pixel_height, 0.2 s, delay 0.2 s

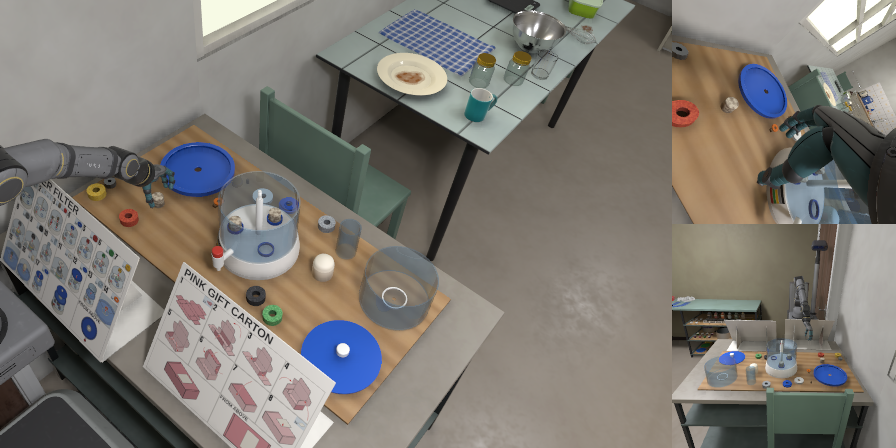R -316 1127 1040, 11 99 -5, 37 1 93, 61, tips 12 2 105, 20 76 106, 5 76 105. Base. Camera 1317, 9 75 66, 99 -11 0

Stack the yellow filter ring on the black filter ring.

R126180161501453506501t500500500i500501500m500500500 B500500500
